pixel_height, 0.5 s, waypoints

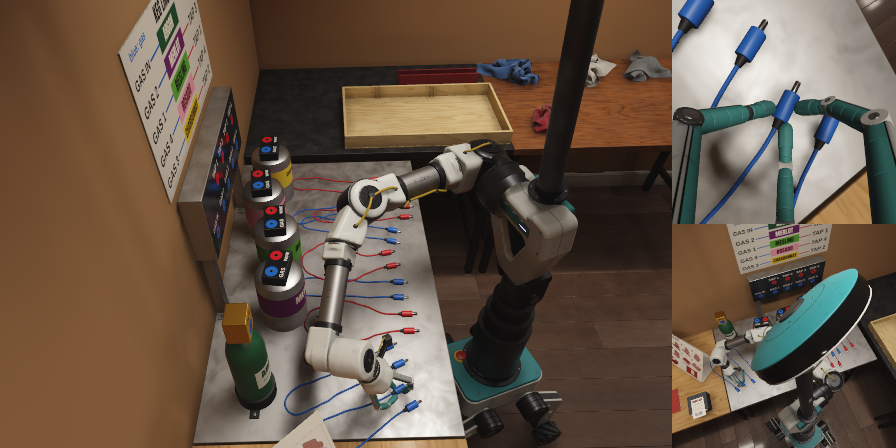R 124 1167 585, 38 90 21, 49 0 -87, 18, tips 0 -16 200, 15 10 200, -10 8 198. Base. Camera 1181, -2 70 71, 100 2 0

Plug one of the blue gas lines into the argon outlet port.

R395391008500500500482t500521492i476484489m520487491
